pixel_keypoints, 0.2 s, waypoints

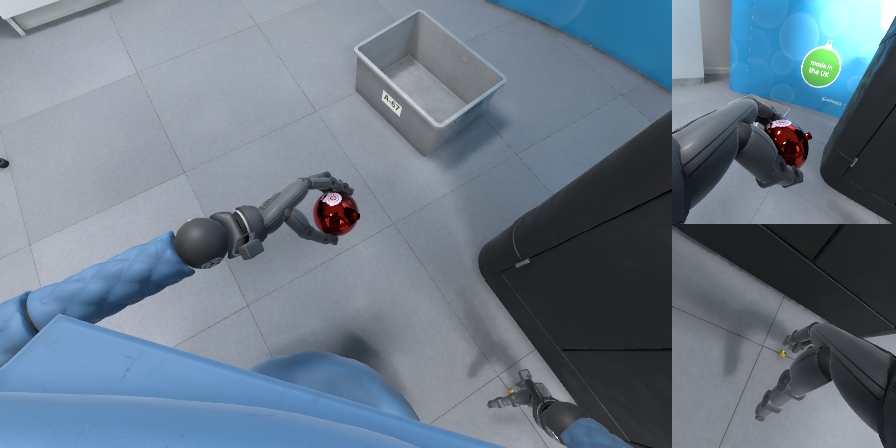R 420 423 805, -42 46 78, 86 -9 51, 96, tips 23 -9 123, 29 107 123, 6 108 124, -18 111 120. L 0 -14 575, 80 31 51, -24 95 -20, 71, tips 17 -7 124, 28 -94 125, 6 -95 125, -16 -89 121. Head 15 69. Camera 969, 0 -36 -93

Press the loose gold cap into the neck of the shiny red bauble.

R715754506t493495498i500500500m500500500r500497501 L437450500494518503504456498t503463493i498526500m499514500r500500500 E499500
